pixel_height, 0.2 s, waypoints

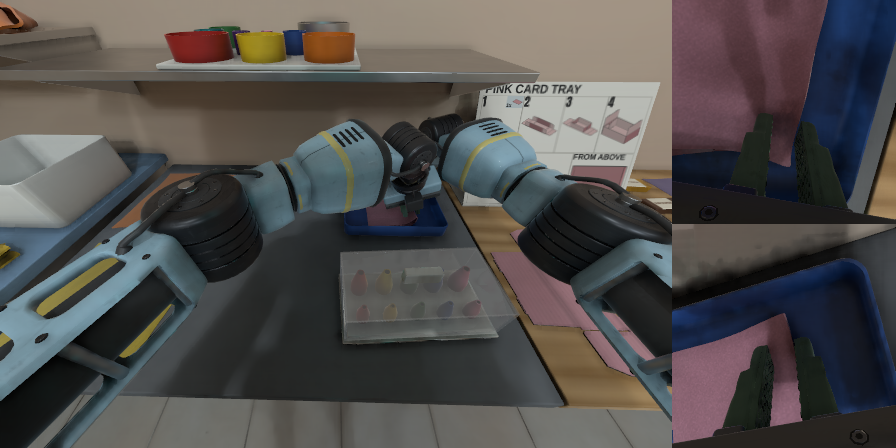R 201 364 603, -11 81 58, 99 15 -1, 18. L 182 356 416, 32 89 32, 94 -34 1, 18. Base. Head 2 44. Camera 394, 0 70 72, 100 0 0

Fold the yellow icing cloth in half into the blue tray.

R404171031500500494500 L414209038500500493500 B501500500
